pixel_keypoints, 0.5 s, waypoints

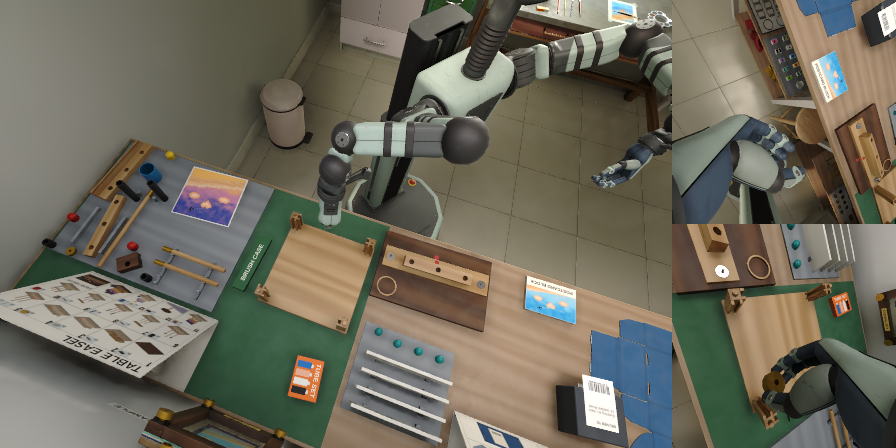R -18 -32 872, -17 -7 98, 0 100 7, 18, tips 13 23 104, 21 54 106, 5 52 105, -8 36 47. L 727 -125 874, -93 34 11, -31 -60 -74, 20, tips 12 -23 105, 18 -55 105, 3 -55 105, -10 -56 102. Base. Camera 962, 3 -42 -91

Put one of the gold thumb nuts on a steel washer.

R528503491509489487513501489t503517495i498489496m501495499r500500500 L809407500766425504761437497t500500500i500500500m500501500r500500500 B500500500
